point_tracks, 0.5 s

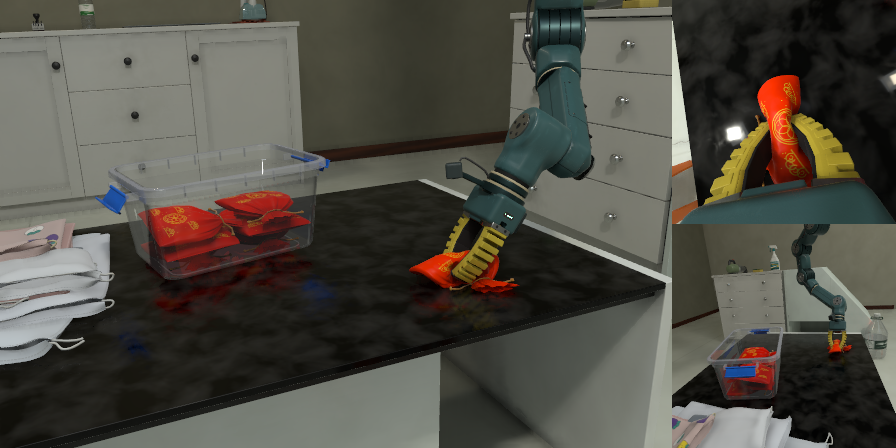R 179 74 943, -49 87 9, -30 -27 91, 12. Camera 379, -4 -95 -31
0: (495.7, 202.8, 0.932)
1: (459.5, 276.1, 0.929)
2: (449.4, 268.9, 0.958)

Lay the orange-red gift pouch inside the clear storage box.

0: (495.7, 198.8, 0.931)
1: (458.8, 271.7, 0.931)
2: (449.7, 264.9, 0.958)
